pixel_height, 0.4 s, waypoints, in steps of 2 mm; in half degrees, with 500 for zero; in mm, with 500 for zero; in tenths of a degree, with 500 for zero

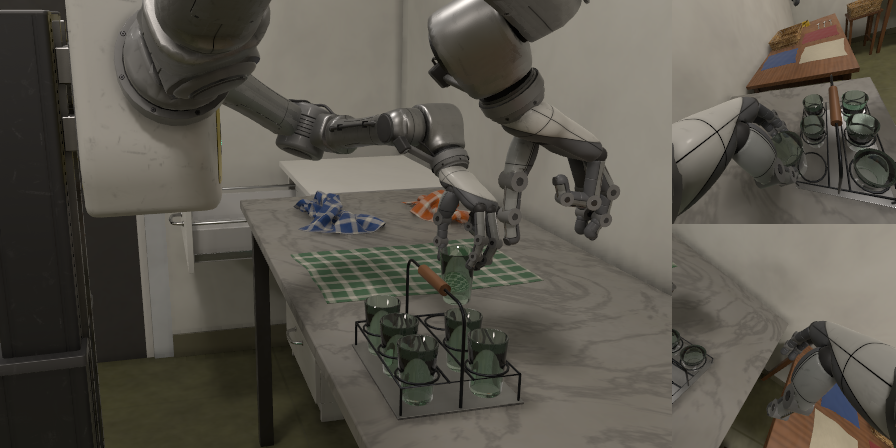R 231 219 783, -1 100 1, 96 0 28, 79, tips 11 4 134, 25 99 136, 7 98 135, -11 43 71. L 196 369 1145, -19 97 -18, -69 0 72, 48, tips 13 -18 134, 26 -82 136, 7 -82 135, -11 -47 60. Base. Camera 1319, 0 26 96, 100 0 0

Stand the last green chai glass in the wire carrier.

R548226550500500500501t500500500i500500500m500500500r500500499 L445269466499502500485t499483497i499510499m500508498r500500500 B500500500
